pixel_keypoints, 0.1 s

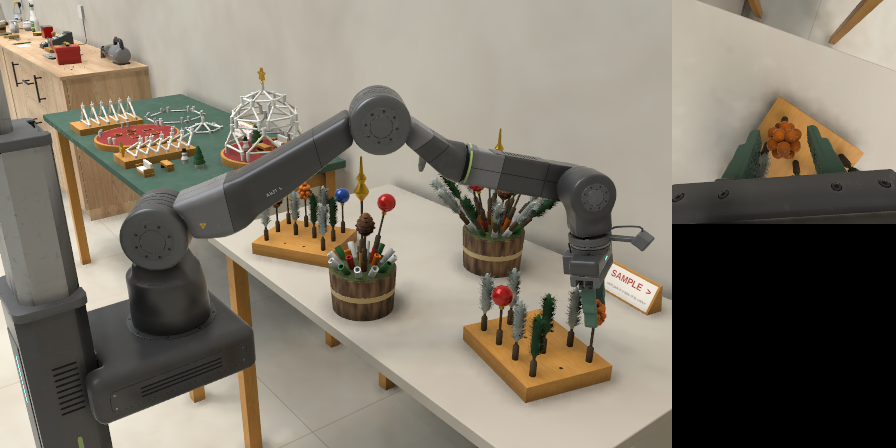R 458 157 1203, 17 94 29, -53 34 -78, 50. Base. Camera 756, -3 -92 -39

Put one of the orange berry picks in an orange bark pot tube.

R752538500759622495752642505 B500500500
